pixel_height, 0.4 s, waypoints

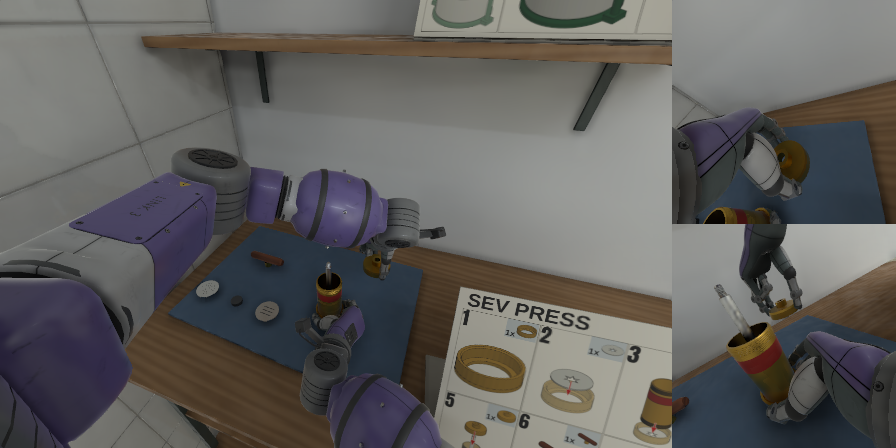R -12 546 400, -41 56 72, 87 0 49, 40, tips 15 10 124, 15 85 125, 7 45 62, -10 43 55. L 97 466 474, 1 100 0, 22 0 -98, 59, tips 15 -9 125, 24 -83 125, 6 -83 125, -10 -41 58. Base. Camera 574, 0 59 80, 100 0 0

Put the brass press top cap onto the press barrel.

R330309026500499500484t501527495i502472496m500499501r500500500 L359241196499436501486t501480498i499511499m500511498r500499498 B500500500
